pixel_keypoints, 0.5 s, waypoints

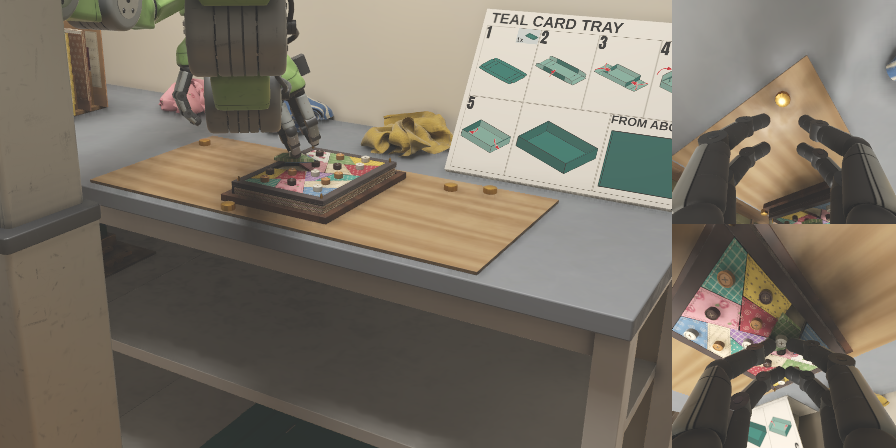R -56 -134 1429, 32 84 44, -33 -34 88, 10, tips 18 -16 147, 18 11 146, -18 7 146, -18 -6 146. L -241 -202 1634, 6 97 22, 93 -13 33, 31, tips 18 23 147, 18 -23 147, -18 -24 146, -18 24 146. Base. Camera 476, 0 -93 -37

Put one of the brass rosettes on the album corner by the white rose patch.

R437283508464384510461379504t500502499i500497499m500498499r500502499 L363247507382342504352345508t500500500i500500500m500500500r500500500 B500500500
